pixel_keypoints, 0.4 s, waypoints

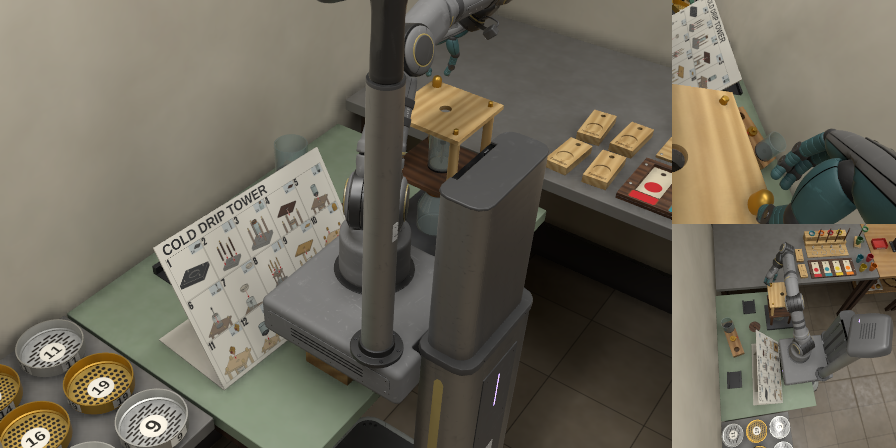R 211 -318 1758, 1 78 63, -99 -9 12, 24, tips 12 21 104, 20 58 105, 6 58 105. Base. Camera 1237, -1 -77 -63

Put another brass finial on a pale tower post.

R605176492613258493589256493t500500500i500500500m500500500 B500500500
